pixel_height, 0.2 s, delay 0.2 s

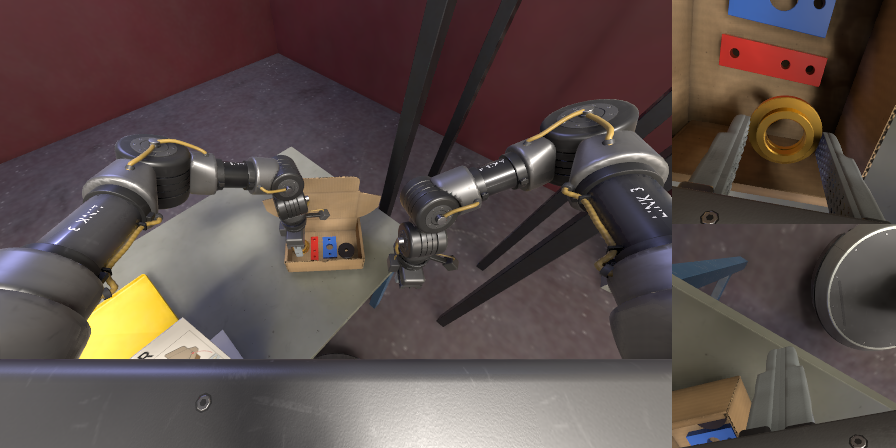R 167 624 250, 1 100 1, 1 1 -100, 0. L -115 692 388, -1 100 -1, 4 -1 -100, 51. Base. Head 0 56. Camera 765, 0 83 56, 100 0 0

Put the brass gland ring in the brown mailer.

R398277141500500500501 L300252020501500499515 B500500500
